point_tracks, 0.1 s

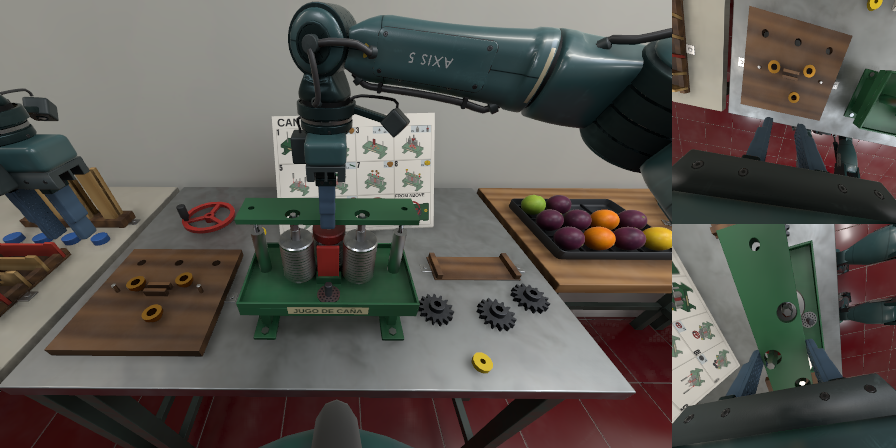R -12 -26 400, 0 79 61, -1 61 -79, 59. L -363 6 354, 0 79 61, 100 0 -1, 32. Base. Head 0 38. Camera 433, 0 -79 -61
0: (325.8, 126.5, 0.326)
1: (328.2, 192.6, 0.431)
2: (326.6, 221.7, 0.369)
10: (-2.7, 140.0, 0.281)
11: (86.2, 227.4, 0.353)
12: (48.5, 227.3, 0.354)
base: (0.000, 0.000, 0.000)
head: (0.002, 0.660)

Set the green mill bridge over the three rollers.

0: (325.9, 128.4, 0.326)
1: (328.1, 195.6, 0.427)
2: (326.7, 221.1, 0.373)
10: (-3.0, 139.9, 0.280)
11: (86.1, 227.4, 0.353)
12: (48.3, 227.3, 0.354)
head: (0.000, 0.660)
